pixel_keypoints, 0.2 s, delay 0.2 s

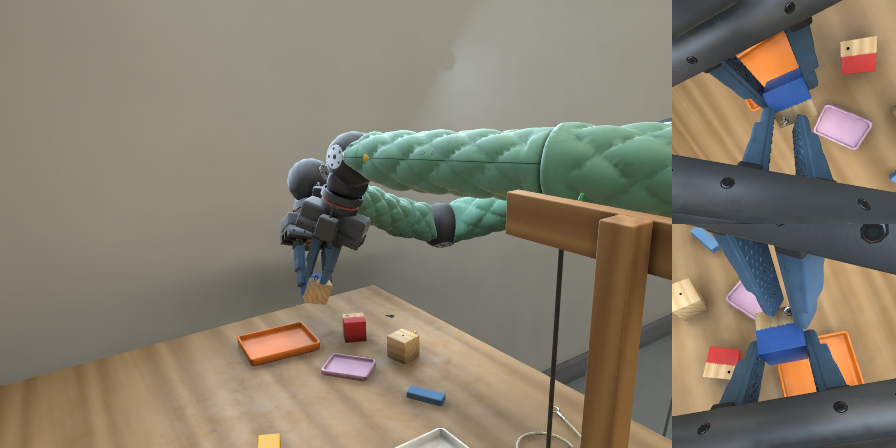R -38 101 957, 6 89 -45, -90 -14 -41, 39. L -32 84 920, -29 90 32, 91 36 -20, 19. Camera 467, -5 -96 -26

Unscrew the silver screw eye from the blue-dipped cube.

R470493497489583499463580500 L501478500484580485477564514
